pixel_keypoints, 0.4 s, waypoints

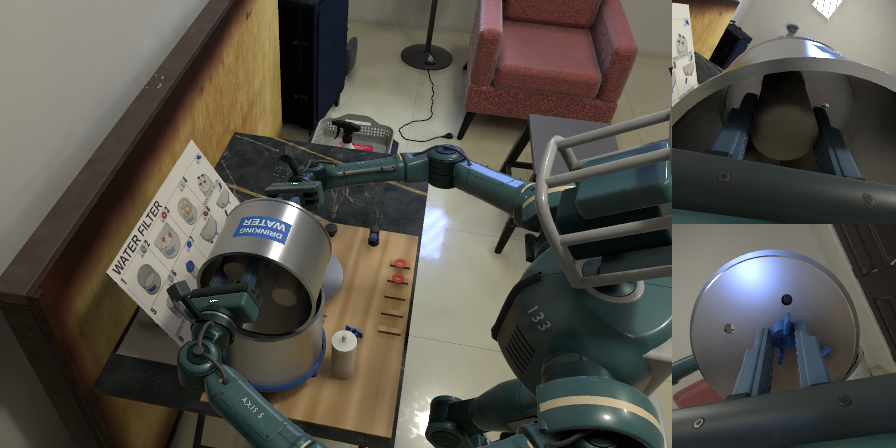R -114 -21 1163, -30 38 -88, -94 2 33, 20. L -161 63 1027, 18 -69 70, 91 -15 -38, 46. Base. Camera 1836, 3 -73 -69

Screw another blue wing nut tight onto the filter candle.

R462454499444484502434485497 L384638500420550501392557498 B500500500
